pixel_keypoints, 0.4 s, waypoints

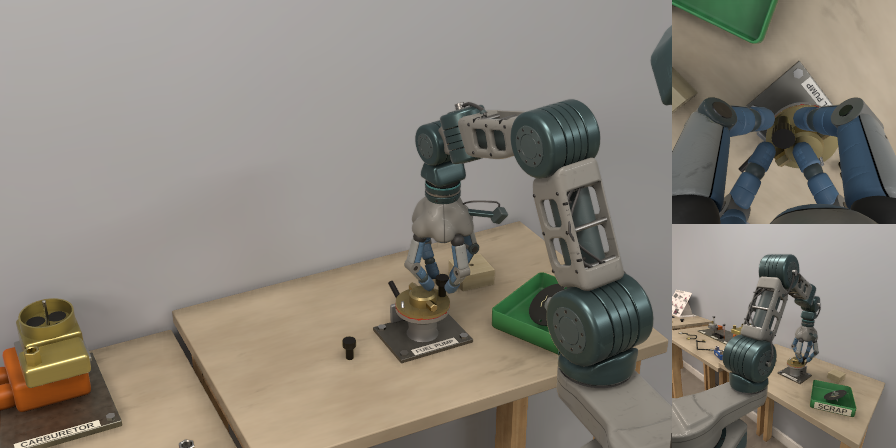R 185 93 1955, 4 88 48, -88 26 -40, 34, tips 0 -26 157, 26 0 157, 0 27 157, -26 0 157. Base. Camera 1142, -4 -88 -48

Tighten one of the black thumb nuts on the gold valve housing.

R605488500606567505602588495t500504500i496500500m500496500r505500500 B500500500
